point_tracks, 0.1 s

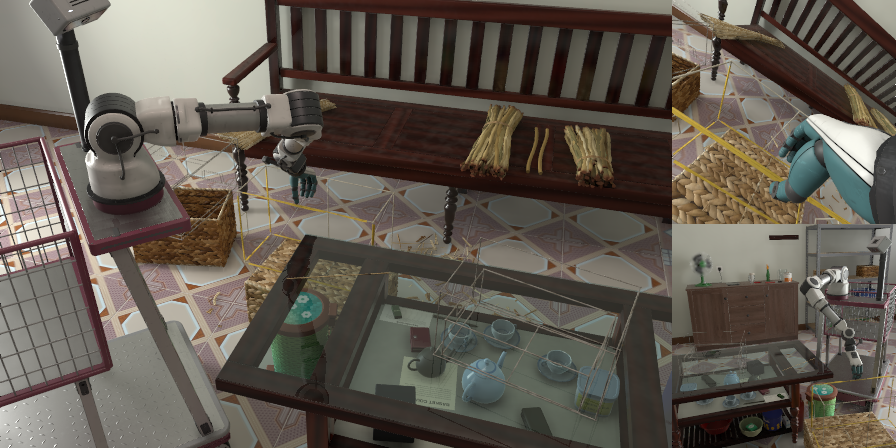R -116 -90 2162, -2 87 50, 40 -45 80, 38, tips 15 20 124, 21 73 125, 4 74 125, -12 74 121. Camera 1155, -1 -83 -55
0: (299.3, 162.1, 2.102)
1: (295.5, 199.3, 2.139)
2: (303.3, 191.9, 2.185)
3: (0.015, 0.020, 0.124)
4: (0.021, 0.073, 0.125)
5: (0.004, 0.074, 0.125)
6: (-0.012, 0.074, 0.121)

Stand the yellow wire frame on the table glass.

0: (299.3, 165.0, 2.107)
1: (296.2, 201.5, 2.148)
2: (302.7, 195.2, 2.187)
3: (0.015, 0.025, 0.124)
4: (0.021, 0.069, 0.125)
5: (0.004, 0.069, 0.125)
6: (-0.012, 0.070, 0.121)
